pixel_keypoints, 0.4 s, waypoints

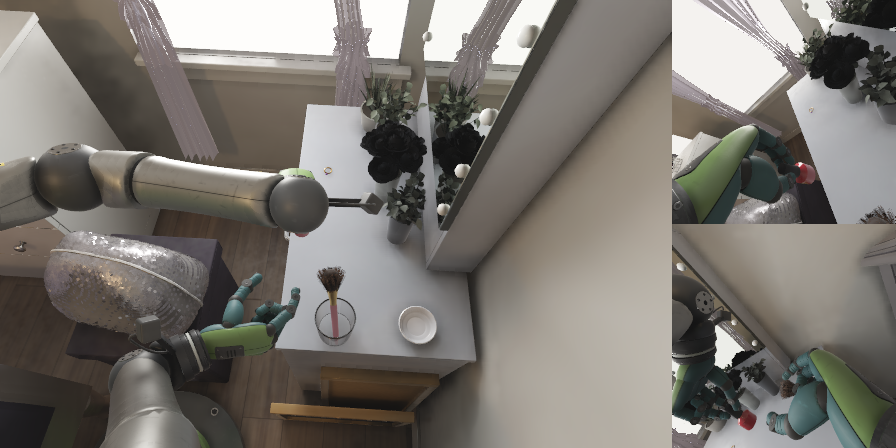R -99 103 626, 33 -64 69, 94 31 -15, 33, tips 15 14 124, 15 80 125, 6 43 75, -9 40 65, -21 39 60. L -66 -20 704, -14 49 86, 8 87 -48, 8, tips 16 -34 124, 25 -57 125, 6 -58 124, -11 -43 56, -22 -41 51. Camera 824, 2 -49 -87

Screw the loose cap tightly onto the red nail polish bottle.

R401690499423584500455603499t500500500i500500500m500500500l500500501 L465425479462495482461481477t502479492i496511495m499511494r500500500l500500500
